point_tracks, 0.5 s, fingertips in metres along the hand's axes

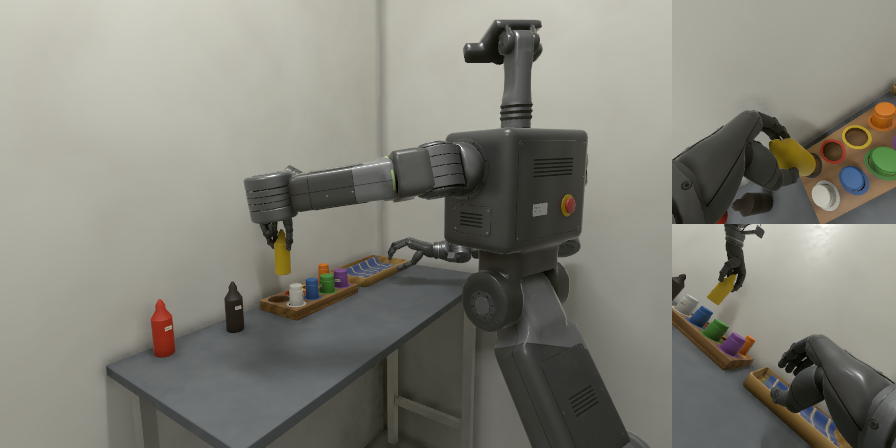R 208 131 1425, -73 62 28, -64 -77 2, 31, tips 15 24 124, 21 70 125, 4 70 125, -12 71 122, -28 73 109. L -163 62 1224, 9 97 23, 75 9 -66, 41, tips 15 -18 124, 24 -74 125, 6 -74 125, -10 -43 56, -22 -41 51. Base. Camera 448, -3 -99 -16
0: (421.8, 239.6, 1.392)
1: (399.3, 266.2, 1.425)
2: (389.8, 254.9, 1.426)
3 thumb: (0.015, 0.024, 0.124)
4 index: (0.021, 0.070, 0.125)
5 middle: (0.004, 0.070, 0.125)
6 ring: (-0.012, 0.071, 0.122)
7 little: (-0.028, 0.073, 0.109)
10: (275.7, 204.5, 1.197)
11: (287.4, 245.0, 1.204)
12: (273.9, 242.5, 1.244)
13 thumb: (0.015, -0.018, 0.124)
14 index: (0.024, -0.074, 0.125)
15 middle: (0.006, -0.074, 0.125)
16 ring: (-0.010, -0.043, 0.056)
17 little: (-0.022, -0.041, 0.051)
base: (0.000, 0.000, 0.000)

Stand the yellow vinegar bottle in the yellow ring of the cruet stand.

0: (421.9, 239.6, 1.392)
1: (399.3, 266.2, 1.425)
2: (389.9, 254.9, 1.426)
3 thumb: (0.015, 0.023, 0.124)
5 middle: (0.004, 0.071, 0.125)
10: (294.8, 207.3, 1.284)
11: (303.3, 245.1, 1.292)
12: (295.6, 242.8, 1.329)
13 thumb: (0.015, -0.029, 0.123)
14 index: (0.024, -0.069, 0.125)
15 middle: (0.007, -0.069, 0.124)
17 little: (-0.021, -0.041, 0.051)
